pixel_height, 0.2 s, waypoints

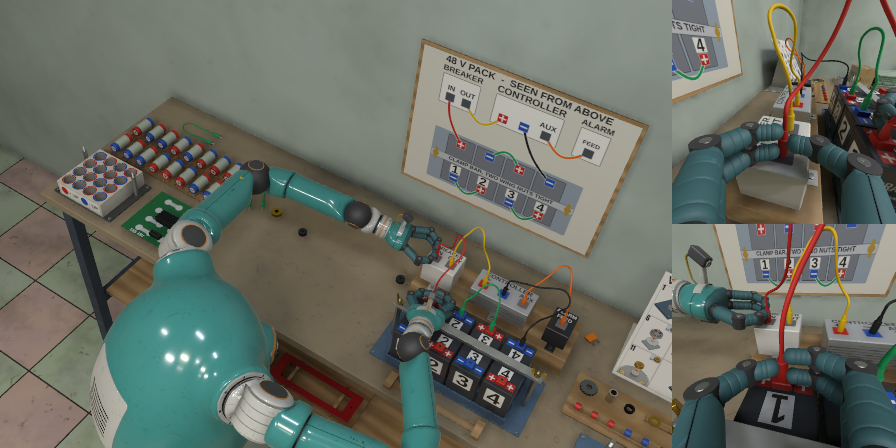R 325 1449 1132, 34 29 89, 94 -2 -35, 5, tips 0 -13 130, 12 8 130, -12 10 131. L 345 1449 1263, 91 23 -34, -35 1 -94, 4, tips 0 11 130, 12 -9 130, -12 -12 132. Base. Camera 1603, 4 73 68, 100 -5 0

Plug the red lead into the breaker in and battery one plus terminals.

R434293153500500500521t500490500i500515501m500512499 L437253154500500500522t500512502i500487501m500490499 B500500500
